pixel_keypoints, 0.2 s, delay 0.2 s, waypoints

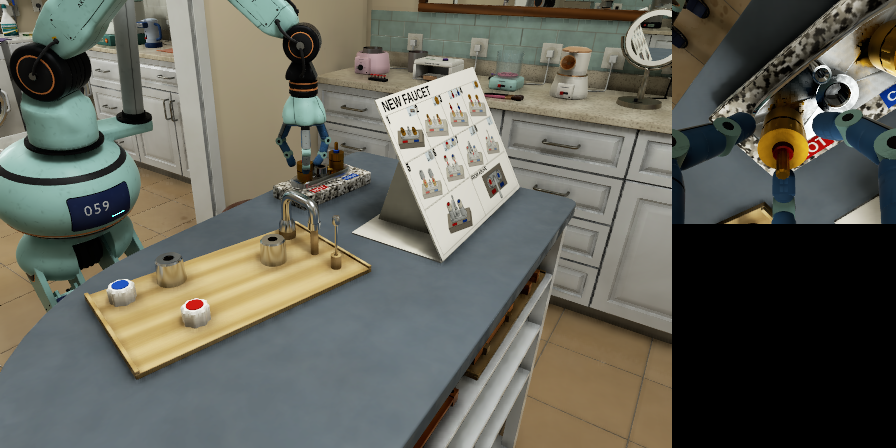R -69 -136 1102, -1 90 45, 92 18 -35, 47, tips 0 -32 146, 27 16 146, -27 15 146. Camera 1292, 0 -89 -45

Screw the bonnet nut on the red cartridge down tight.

R467327500454411476482405523t500500500i500500500m500499500
